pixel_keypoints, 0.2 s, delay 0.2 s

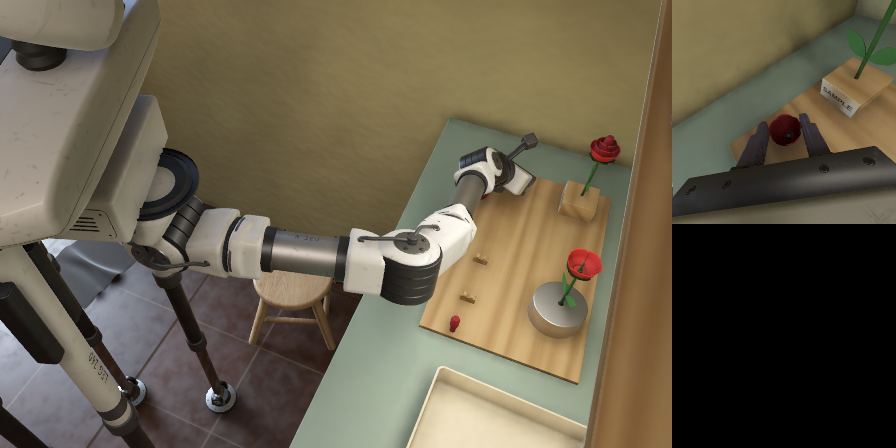R 411 -112 1291, 60 -1 80, 64 60 -48, 43. Base. Camera 998, 0 -63 -78

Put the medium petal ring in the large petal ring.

R671415431688413431707439430 B500500500
